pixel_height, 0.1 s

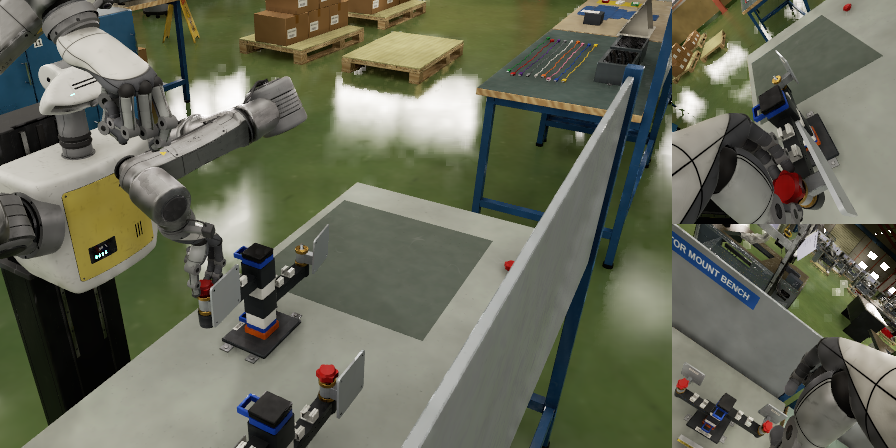R -248 315 749, 0 100 -1, 86 0 -51, 22, tips 15 24 122, 17 78 123, 7 47 80, -11 43 71. L -245 704 992, -6 99 -16, -33 -17 -93, 32, tips 15 -26 134, 26 -74 135, 7 -74 135, -11 -46 60. Base. Camera 940, 1 50 87, 100 -1 0

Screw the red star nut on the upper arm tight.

R138144624500500500499t500500500i500500500m500500500r500500499 L203284236499500500485t501486497i499506498m500506498r500500500 B500500500
